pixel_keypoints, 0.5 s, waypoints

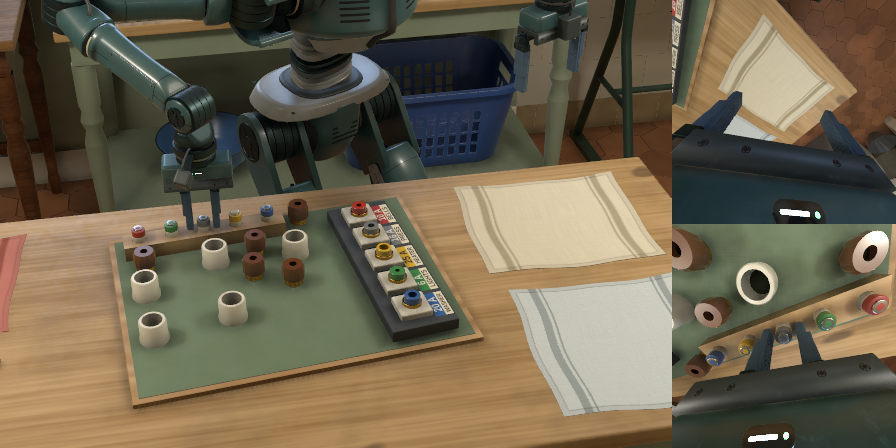R -221 -6 1746, 2 82 57, -99 8 -8, 32. L 349 -248 1727, 2 83 56, 81 -35 48, 110. Base. Camera 1849, -2 -83 -56

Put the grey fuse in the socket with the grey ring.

R360401500377492499357494501 L716172500 B500500500
